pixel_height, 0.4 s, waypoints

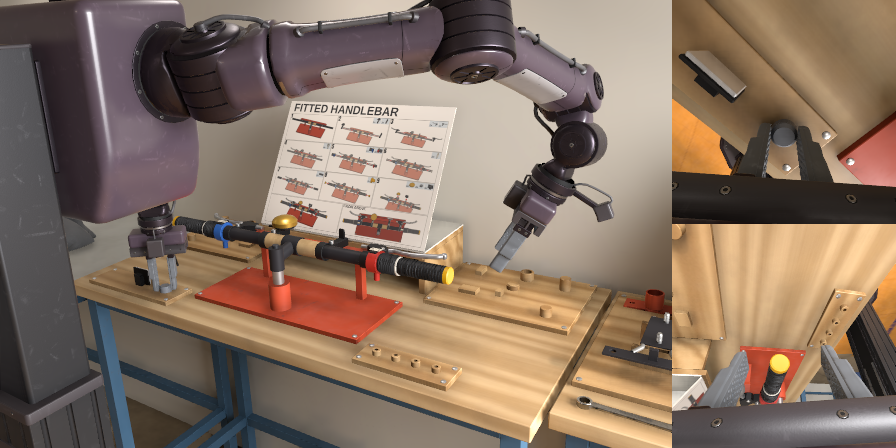R 245 384 946, -48 86 17, -33 0 -94, 70. L -390 528 1226, 0 100 0, 99 0 11, 25. Base. Camera 545, -2 32 95, 100 5 0

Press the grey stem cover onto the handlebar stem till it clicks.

R501253160500500500500 L162272041500501500475 B500500500
